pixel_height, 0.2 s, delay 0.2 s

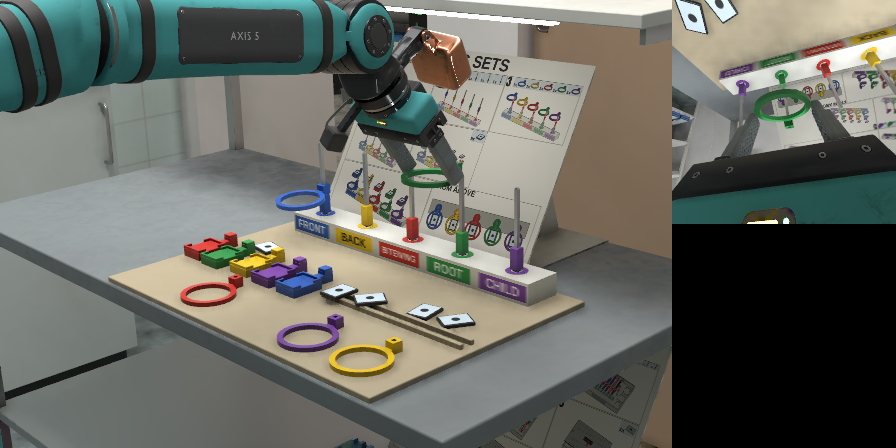R 103 375 1380, 43 82 37, -66 0 75, 73. Camera 545, -1 31 95, 100 4 0

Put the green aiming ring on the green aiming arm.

R434167169501502499492
